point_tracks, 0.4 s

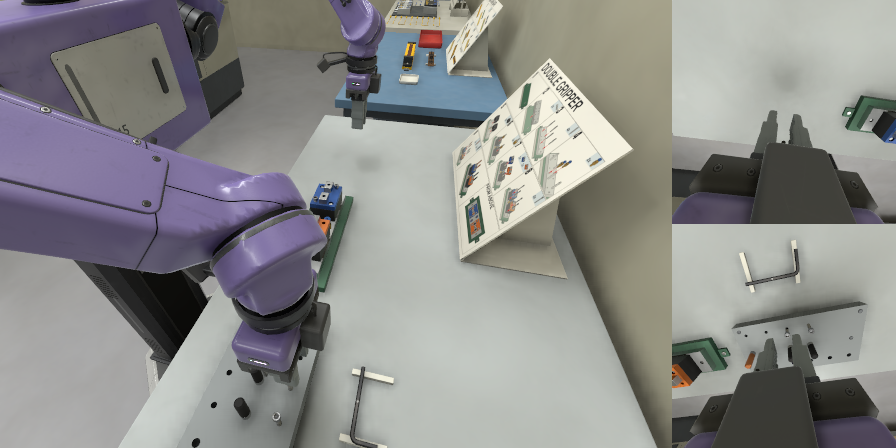R -53 161 366, 0 73 68, -23 66 -71, 24. L 58 -262 795, 1 73 68, -27 66 -71, 21. Base. Camera 471, 0 -73 -68
0: (276.7, 303.1, 0.284)
1: (296.2, 342.2, 0.382)
2: (283.6, 379.2, 0.350)
10: (360.1, 70.2, 0.714)
11: (356.0, 123.8, 0.781)
12: (359.5, 117.1, 0.810)
base: (0.000, 0.000, 0.000)

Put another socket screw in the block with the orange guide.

0: (282.3, 330.8, 0.311)
1: (299.3, 361.4, 0.408)
2: (287.7, 397.2, 0.377)
10: (360.3, 70.4, 0.715)
11: (356.2, 123.9, 0.782)
12: (359.6, 117.2, 0.811)
